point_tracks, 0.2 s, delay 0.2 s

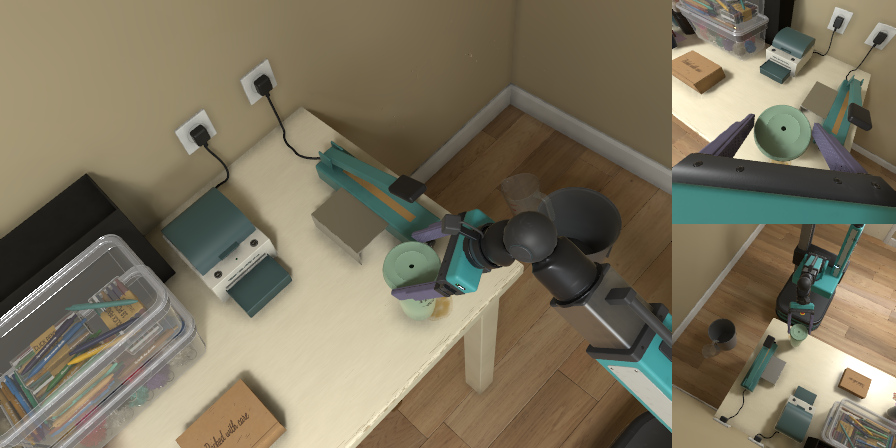R 133 72 1094, -53 20 82, 35 -83 43, 107. Camera 1919, -19 -52 -83
0: (456.7, 252.7, 0.995)
1: (398.7, 295.3, 1.067)
2: (420.4, 233.4, 1.122)

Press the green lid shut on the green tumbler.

0: (455.1, 255.4, 1.005)
1: (399.7, 295.5, 1.080)
2: (419.7, 239.1, 1.130)
